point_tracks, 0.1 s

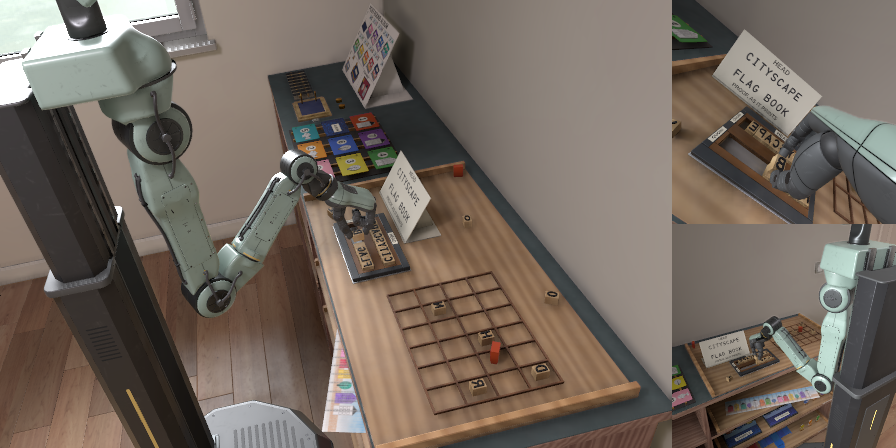R 56 17 1481, 11 80 58, 96 -23 13, 12, tips 20 33 148, 21 75 150, 9 54 76, -13 52 67. Base. Camera 1802, -12 -80 -58
0: (352.7, 190.1, 1.411)
1: (351.2, 231.2, 1.479)
2: (363.3, 228.2, 1.483)
3: (0.020, 0.033, 0.148)
4: (0.021, 0.075, 0.150)
5: (0.009, 0.054, 0.076)
6: (-0.013, 0.052, 0.067)
base: (0.000, 0.000, 0.000)

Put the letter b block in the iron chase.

0: (351.6, 188.9, 1.429)
1: (352.3, 228.7, 1.499)
2: (359.9, 227.0, 1.501)
3: (0.021, 0.044, 0.145)
4: (0.023, 0.064, 0.146)
6: (-0.013, 0.052, 0.068)
